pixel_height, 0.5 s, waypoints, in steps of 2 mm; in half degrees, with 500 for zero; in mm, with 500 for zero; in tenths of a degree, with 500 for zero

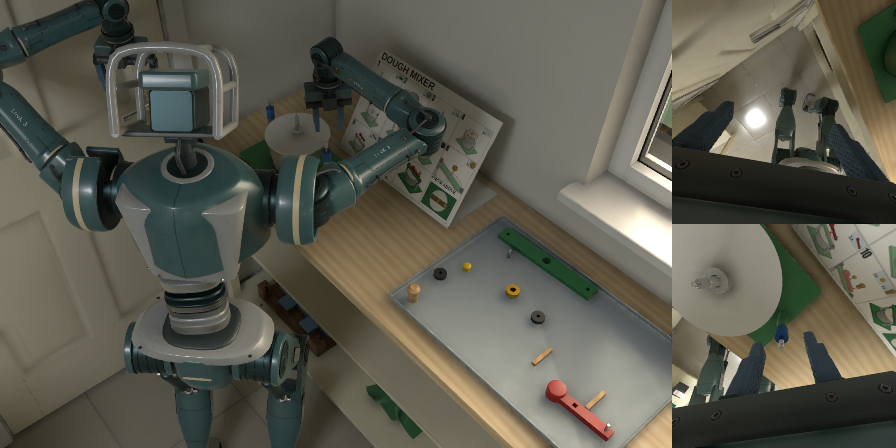R -27 1179 1457, 0 100 0, 99 0 14, 45. L -479 1026 1414, 0 100 0, 100 0 -9, 110. Base. Camera 2203, -1 73 69, 100 1 0

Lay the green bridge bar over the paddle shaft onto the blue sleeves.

R393167491500477500501 L131085588500500500500 B500500500
